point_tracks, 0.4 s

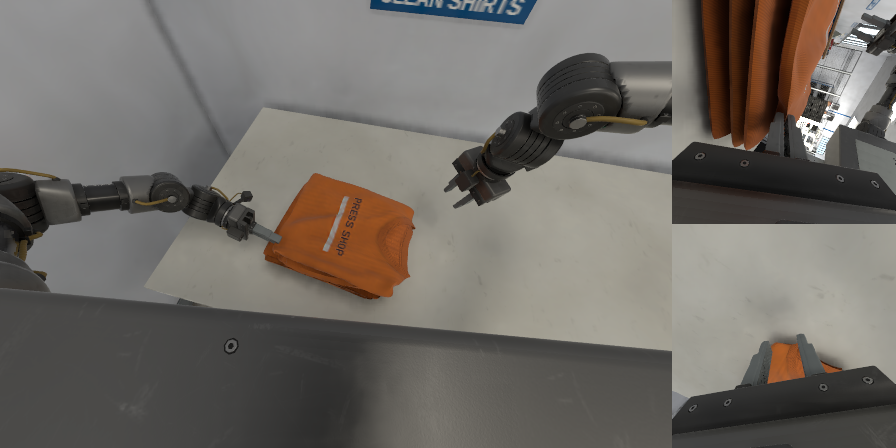R 293 -69 583, -8 33 94, 37 89 -27, 36. L -158 40 623, 88 45 10, 29 -38 -88, 3. Base. Head 5 60. Camera 642, 0 -50 -87
0: (487.1, 168.6, 0.470)
1: (447.8, 185.4, 0.591)
2: (459.5, 204.8, 0.576)
10: (233.0, 217.5, 0.611)
11: (275.5, 236.9, 0.613)
12: (274.9, 239.7, 0.633)
base: (0.000, 0.000, 0.000)
head: (0.088, 1.046)

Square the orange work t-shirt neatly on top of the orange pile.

0: (487.1, 168.6, 0.470)
1: (447.9, 185.4, 0.591)
2: (459.5, 204.8, 0.576)
10: (229.8, 215.9, 0.614)
11: (272.2, 235.1, 0.614)
12: (271.6, 238.3, 0.637)
head: (0.087, 1.046)
